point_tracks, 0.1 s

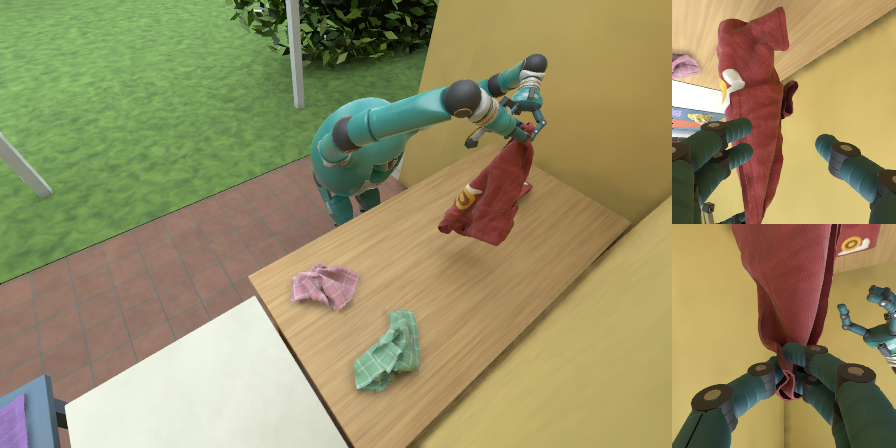R 450 -218 765, 83 15 54, -28 -71 64, 0, tips 0 -5 146, 12 7 148, -12 4 147. L 579 -282 993, -25 96 -9, 95 22 -23, 50, tips 0 34 145, 12 -33 146, -12 -33 147. Base. Camera 1763, 2 -65 -76
0: (492.9, 116.5, 0.701)
1: (523.3, 135.2, 0.759)
2: (517.9, 130.9, 0.772)
3: (0.000, -0.005, 0.146)
4: (0.012, 0.007, 0.148)
5: (-0.012, 0.004, 0.147)
10: (526.2, 98.2, 1.005)
11: (531.1, 135.3, 0.985)
12: (506.8, 131.8, 1.002)
13: (0.000, 0.034, 0.145)
14: (0.012, -0.033, 0.146)
15: (-0.012, -0.033, 0.147)
base: (0.000, 0.000, 0.000)

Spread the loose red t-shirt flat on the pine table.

0: (493.0, 115.7, 0.699)
1: (523.2, 134.9, 0.757)
2: (517.8, 130.5, 0.770)
3: (0.000, 0.029, 0.123)
4: (0.012, -0.022, 0.132)
5: (-0.012, -0.021, 0.132)
10: (526.1, 98.1, 1.004)
11: (530.9, 135.3, 0.985)
12: (506.5, 131.8, 1.001)
14: (0.012, -0.034, 0.147)
